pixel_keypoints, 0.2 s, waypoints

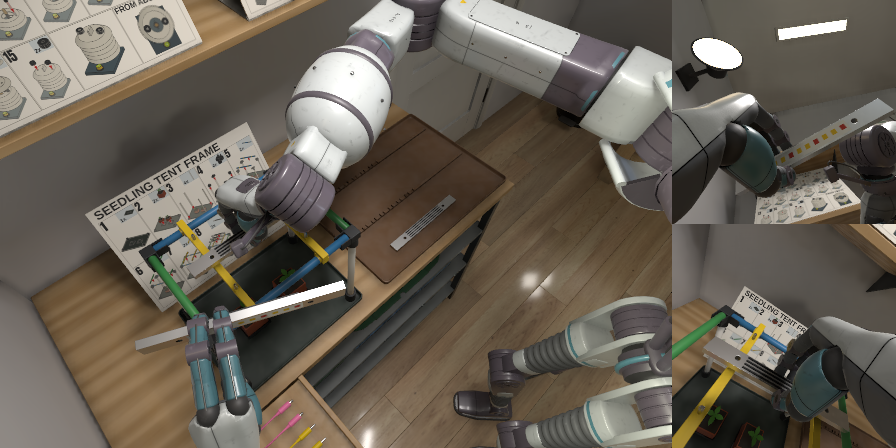R -163 13 801, -6 52 85, -68 -64 35, 19, tips 23 39 153, 34 79 155, 10 78 155. L -142 127 513, -28 -86 43, -3 46 89, 19, tips 21 -39 153, 33 -79 155, 9 -79 154. Base. Camera 1003, -1 -57 -82

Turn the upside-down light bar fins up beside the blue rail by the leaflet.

R405456506416517508409505502t504536485i497481493m498483492 L399818499383660487379653512t506464485i498520493m499517492 B500500500
